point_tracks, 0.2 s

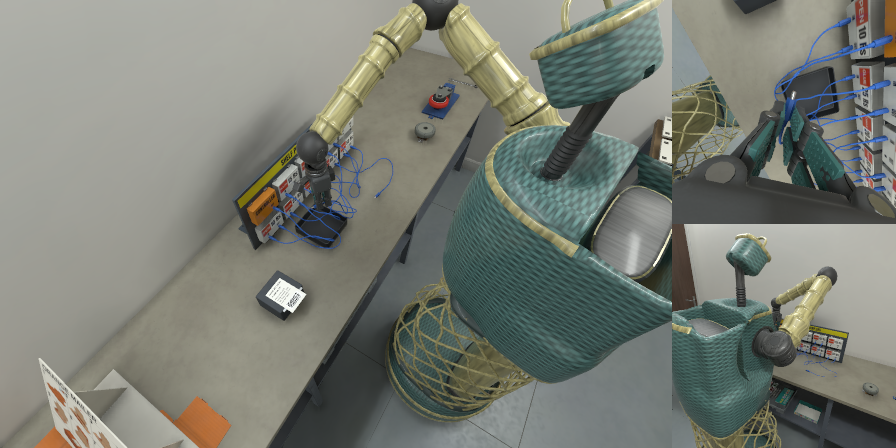R -43 -74 1100, 9 57 82, -37 -74 56, 10. Base. Camera 1912, -4 -59 -81
0: (316.8, 175.1, 1.002)
1: (323.3, 203.6, 1.092)
2: (320.1, 197.0, 1.108)
base: (0.000, 0.000, 0.000)

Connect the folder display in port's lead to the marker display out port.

0: (322.1, 161.5, 1.031)
1: (326.4, 190.0, 1.122)
2: (325.6, 185.6, 1.134)
